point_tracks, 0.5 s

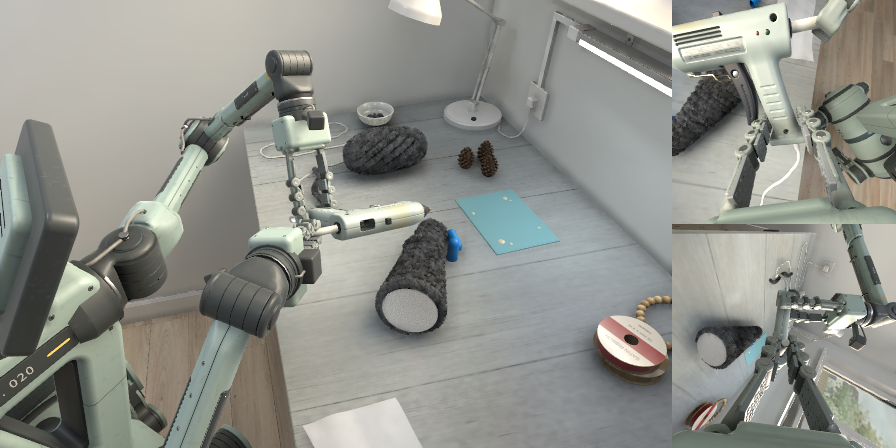R -37 15 707, 23 -25 94, -7 -97 -25, 9. L -34 -19 832, 17 98 12, -82 21 -54, 38. Camera 718, -4 -77 -64
0: (282.2, 261.0, 0.594)
1: (310.3, 243.3, 0.710)
2: (308.7, 223.7, 0.703)
10: (302.0, 140.5, 0.818)
11: (299.9, 215.0, 0.816)
12: (328.9, 208.3, 0.847)

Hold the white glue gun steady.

0: (286.7, 260.7, 0.597)
1: (313.8, 240.1, 0.712)
2: (312.7, 226.7, 0.707)
10: (299.4, 141.0, 0.815)
11: (305.9, 213.6, 0.823)
12: (316.4, 211.5, 0.832)
